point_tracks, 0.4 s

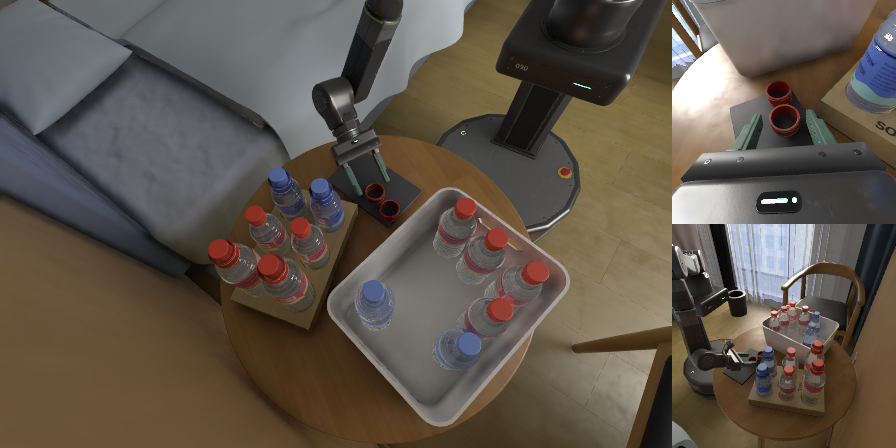R 87 -97 837, 43 89 13, -89 45 -8, 63. Camera 1450, -12 -41 -90
0: (349.7, 137.2, 0.821)
1: (386.0, 175.6, 0.840)
2: (355.8, 190.5, 0.834)

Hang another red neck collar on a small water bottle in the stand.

0: (352.2, 144.7, 0.831)
1: (385.1, 184.0, 0.849)
2: (361.4, 195.8, 0.843)
